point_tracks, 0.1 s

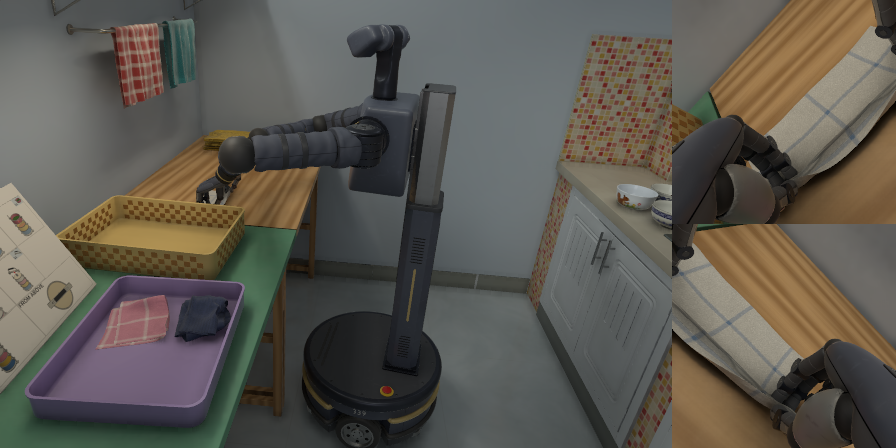R -391 -127 1745, -7 90 43, -99 -1 -12, 0, tips 16 44 121, 21 59 125, 4 60 124, -13 57 122, -27 58 109. L -411 -50 1578, -6 90 43, 95 19 -25, 0, tips 16 -45 122, 21 -60 126, 4 -58 125, -12 -53 122, -28 -55 109. Base. Camera 679, 5 -90 -43
0: (228.4, 157.6, 1.694)
1: (232.2, 188.8, 1.747)
2: (226.6, 188.7, 1.744)
3: (0.016, 0.044, 0.121)
4: (0.021, 0.059, 0.125)
5: (0.004, 0.060, 0.124)
6: (-0.013, 0.057, 0.122)
7: (-0.027, 0.058, 0.109)
10: (210.3, 174.4, 1.526)
11: (214.8, 208.7, 1.576)
12: (209.5, 207.6, 1.581)
13: (0.016, -0.045, 0.122)
14: (0.021, -0.060, 0.126)
15: (0.004, -0.058, 0.125)
16: (-0.012, -0.053, 0.122)
17: (-0.028, -0.055, 0.109)
base: (0.000, 0.000, 0.000)

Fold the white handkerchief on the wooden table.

0: (228.5, 157.7, 1.694)
1: (234.1, 188.9, 1.747)
2: (225.3, 188.7, 1.743)
3: (0.015, 0.032, 0.124)
4: (0.021, 0.064, 0.125)
5: (0.004, 0.065, 0.125)
6: (-0.013, 0.065, 0.122)
7: (-0.028, 0.066, 0.109)
10: (210.3, 174.5, 1.526)
11: (216.3, 209.1, 1.574)
12: (208.4, 207.6, 1.581)
13: (0.015, -0.032, 0.124)
14: (0.021, -0.063, 0.125)
15: (0.004, -0.064, 0.125)
16: (-0.012, -0.061, 0.121)
17: (-0.028, -0.065, 0.109)
